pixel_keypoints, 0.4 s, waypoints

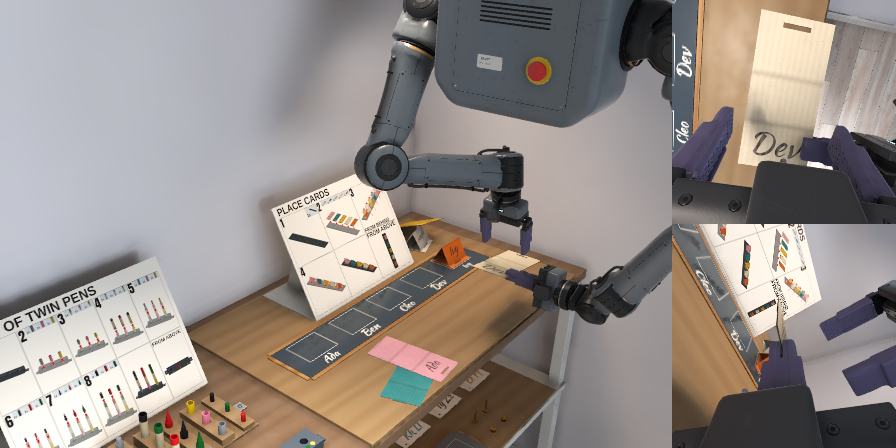R 421 122 1763, -76 -28 59, 11 -94 -31, 0. L 412 44 1789, 13 82 56, 76 28 -59, 94. Base. Camera 1004, 1 -91 -42

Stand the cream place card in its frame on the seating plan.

R726583505678562502680555507 L657461475678538472635516473 B500500500
